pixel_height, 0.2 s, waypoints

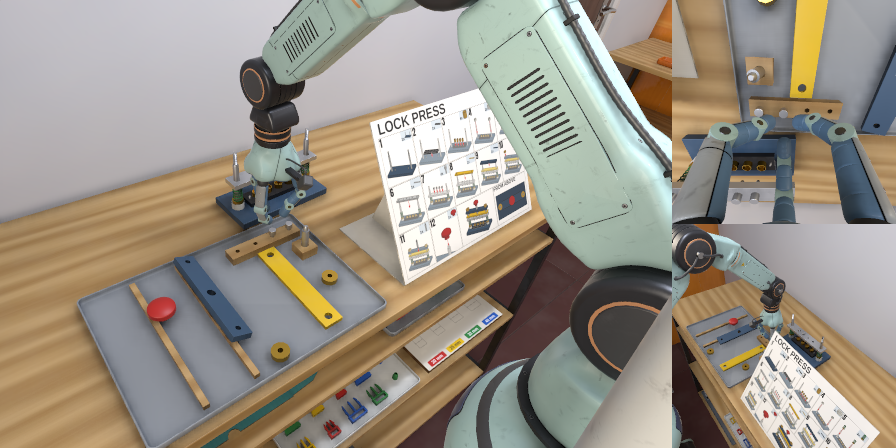R -72 529 662, 0 100 0, -98 0 -21, 24, tips 0 -20 147, 17 10 147, -17 10 147. Base. Camera 612, 6 64 77, 100 -9 0

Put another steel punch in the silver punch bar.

R271220058500500500501t500500500i501500500m500500500 B500500500
